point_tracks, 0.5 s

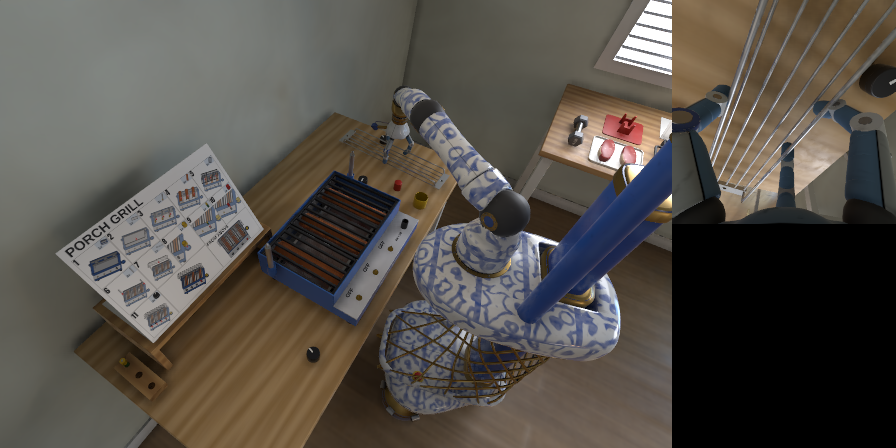R 236 -295 1504, -2 63 78, 59 -62 52, 90, tips 0 -69 145, 34 27 146, -37 28 146. Base. Camera 1020, 3 -63 -77
0: (397.2, 126.2, 1.411)
1: (385.9, 157.8, 1.476)
2: (399.5, 143.9, 1.533)
3: (0.000, -0.069, 0.145)
4: (0.034, 0.027, 0.146)
5: (-0.037, 0.028, 0.146)
base: (0.000, 0.000, 0.000)

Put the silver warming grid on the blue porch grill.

0: (397.1, 115.0, 1.356)
1: (387.0, 147.7, 1.424)
2: (398.0, 134.9, 1.475)
3: (0.000, -0.051, 0.147)
4: (0.028, 0.016, 0.144)
5: (-0.032, 0.018, 0.145)
